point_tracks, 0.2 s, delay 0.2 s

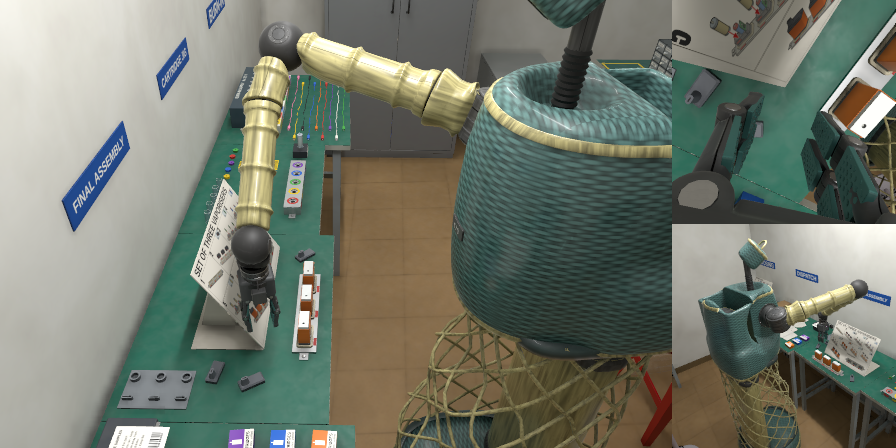R -183 229 1299, 1 80 60, 97 -16 20, 50. Base. Camera 1104, 0 -80 -60
0: (255.4, 280.7, 1.226)
1: (246.0, 319.3, 1.292)
2: (274.3, 313.7, 1.306)
base: (0.000, 0.000, 0.000)

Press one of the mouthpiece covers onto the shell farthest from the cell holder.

0: (221.5, 303.5, 1.209)
1: (213.3, 339.6, 1.279)
2: (242.4, 338.2, 1.282)
